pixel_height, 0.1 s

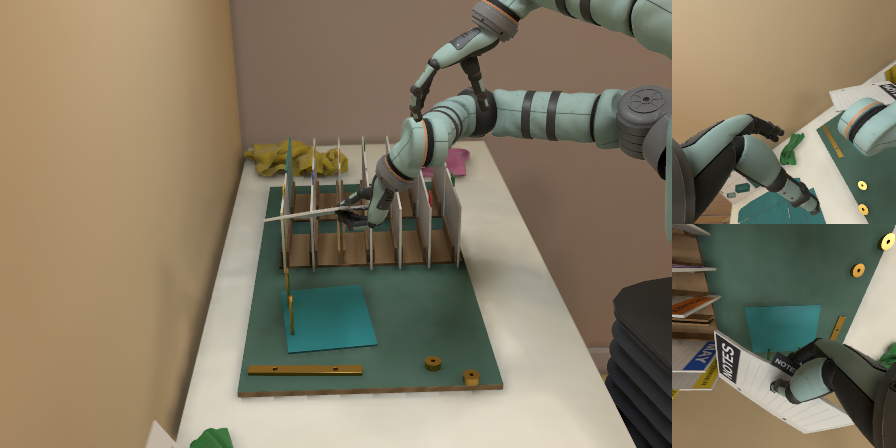R -5 584 1260, -78 27 56, 2 91 -41, 0, tips 13 35 103, 20 45 105, 5 45 105. L 148 356 1088, 0 100 0, 97 0 23, 81, tips 13 10 103, 18 -89 104, 3 -90 105. Base. Camera 800, -1 44 90, 100 3 0

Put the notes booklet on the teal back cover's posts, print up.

R343222191512486501500t505533478i495479488m499482489 L450107444
